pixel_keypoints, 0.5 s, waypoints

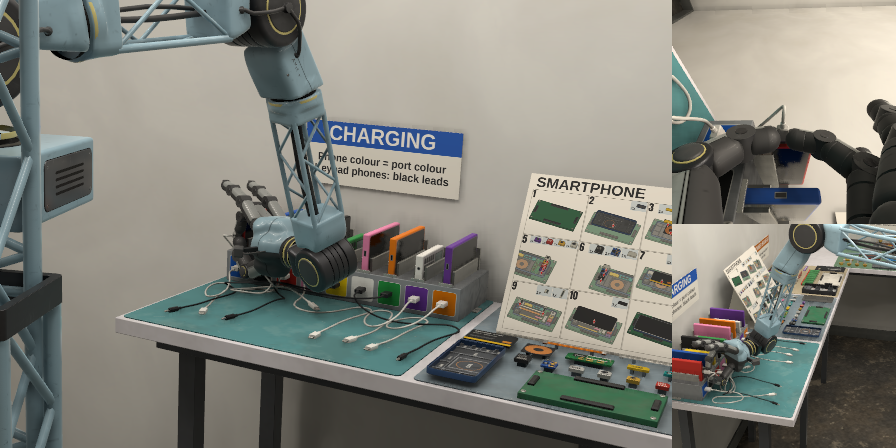R -193 20 1845, -63 -17 75, 10 -99 -14, 5, tips 0 -16 159, 30 95 176, 0 12 161, -30 94 177. Camera 495, 5 -98 -20

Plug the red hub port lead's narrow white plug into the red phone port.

R439531504403521503404507504t500513491i500500500m500478486r500500500
